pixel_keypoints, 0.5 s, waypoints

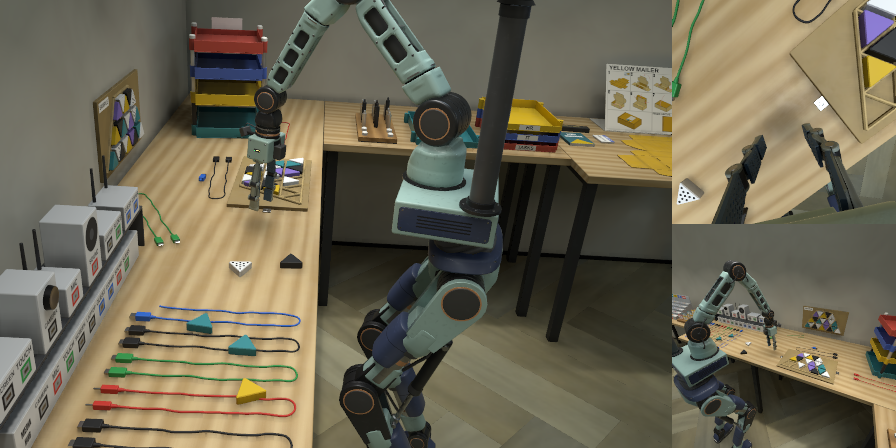R -201 -70 1770, -13 88 45, 41 -37 84, 64. Base. Camera 788, 7 -90 -43

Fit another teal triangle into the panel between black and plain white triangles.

R409439392398516392414496398 B500500500
